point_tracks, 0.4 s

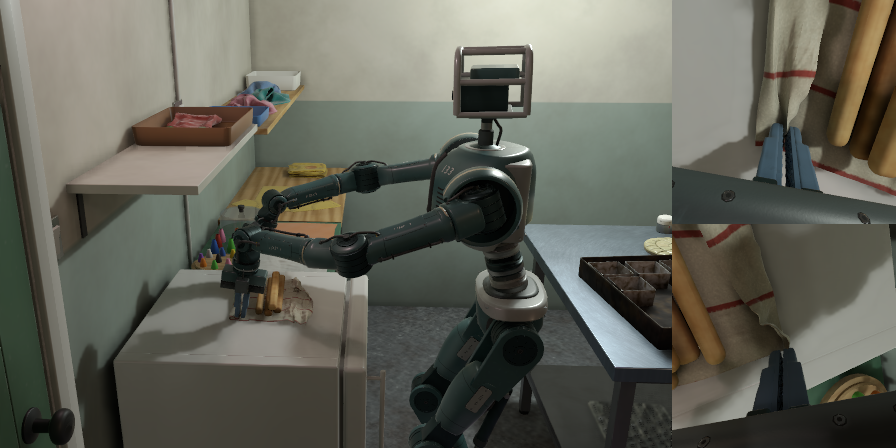R -262 123 1937, -41 90 15, -91 -40 -6, 2. L -247 228 1703, -15 92 36, 99 15 2, 5. Base. Camera 773, 0 -95 -32
0: (261.7, 228.2, 1.918)
1: (249.3, 266.3, 1.937)
2: (242.5, 263.4, 1.936)
10: (244.3, 269.5, 1.659)
11: (244.5, 311.6, 1.703)
12: (234.8, 310.1, 1.703)
base: (0.000, 0.000, 0.000)

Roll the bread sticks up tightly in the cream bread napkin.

0: (261.7, 228.2, 1.918)
1: (249.6, 266.5, 1.937)
2: (242.1, 263.2, 1.936)
10: (244.9, 269.6, 1.659)
11: (244.2, 311.6, 1.703)
12: (236.3, 310.4, 1.702)
